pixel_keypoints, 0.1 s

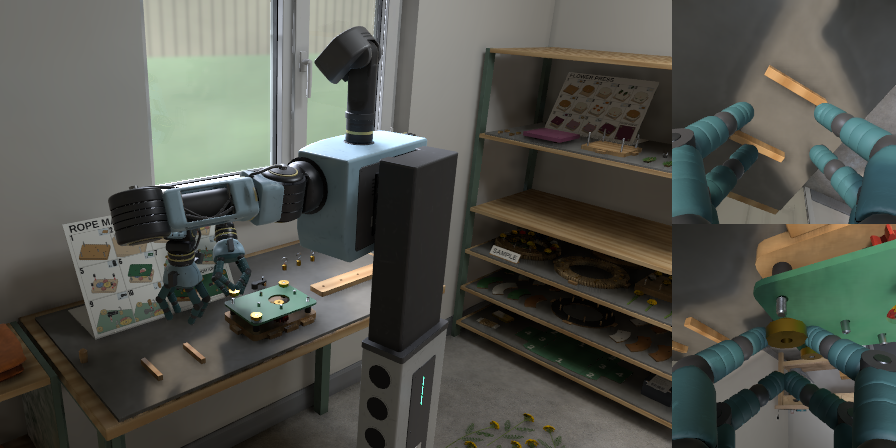R -271 172 1582, 20 93 -30, 93 -9 35, 22, tips 18 -17 131, 19 21 132, -19 6 127, -19 -5 127. L -360 212 1411, -4 94 34, 95 14 -27, 42, tips 18 29 131, 19 -29 131, -19 -29 131, -19 29 131. Base. Camera 820, 4 -94 -34

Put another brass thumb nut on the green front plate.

R391531500393596502403594498t500518493i500470486m500488493r500512493 L346563500359635501338628499t500500500i500500500m500500500r500500500 B500500500
